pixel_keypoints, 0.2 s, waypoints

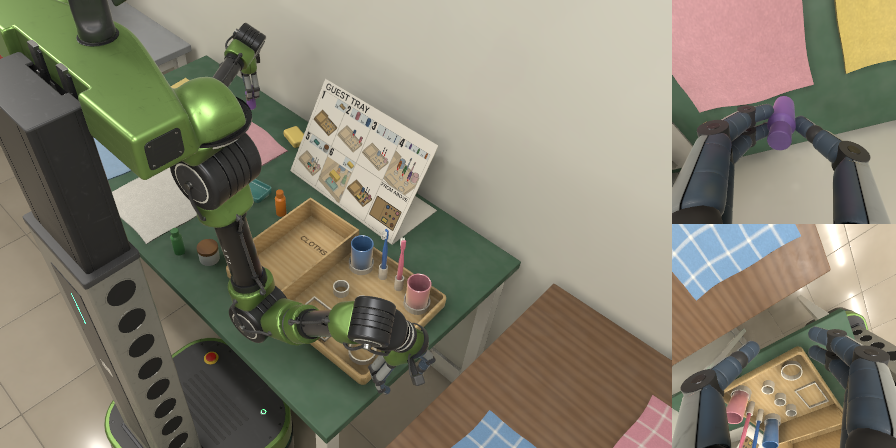R 128 305 1274, 0 70 72, -94 24 -23, 54, tips 0 -36 146, 12 35 146, -12 35 146. L -274 -419 2047, 0 69 73, -37 -67 64, 21, tips 0 19 145, 12 -20 146, -12 -19 146. Base. Camera 1312, 0 -69 -72

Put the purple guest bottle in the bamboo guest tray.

R568677500t500500500i500500500m500500500 L412265474415311473416318477t500490496i500509497m500508497 B500500500
